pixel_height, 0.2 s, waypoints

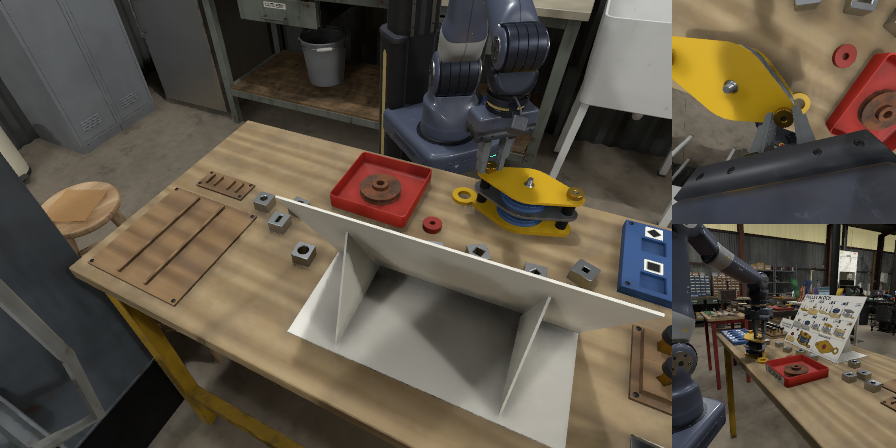R 269 505 654, 0 100 -1, -98 0 -22, 26. Camera 607, -4 70 71, 100 6 0

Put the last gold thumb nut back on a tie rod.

R489163102500500500474
